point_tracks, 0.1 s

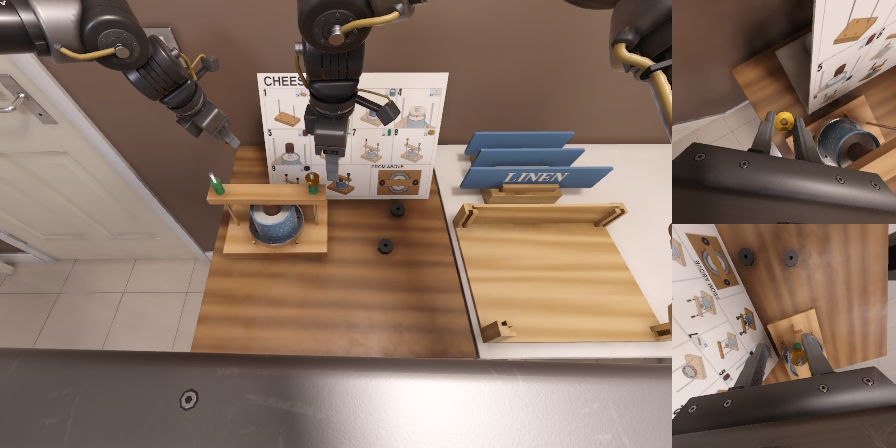R -3 -114 547, 0 52 85, -12 85 -52, 48. L -242 -192 662, 23 26 94, 75 56 -34, 25. Base. Camera 641, 0 -52 -85
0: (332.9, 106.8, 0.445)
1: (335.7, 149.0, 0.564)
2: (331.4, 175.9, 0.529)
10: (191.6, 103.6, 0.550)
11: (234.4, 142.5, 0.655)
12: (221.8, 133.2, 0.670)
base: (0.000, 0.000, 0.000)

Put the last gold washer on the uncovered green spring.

0: (371.5, 107.8, 0.465)
1: (366.2, 148.4, 0.585)
2: (364.0, 174.3, 0.550)
10: (173.5, 101.0, 0.485)
11: (223.0, 144.2, 0.590)
12: (211.6, 135.5, 0.603)
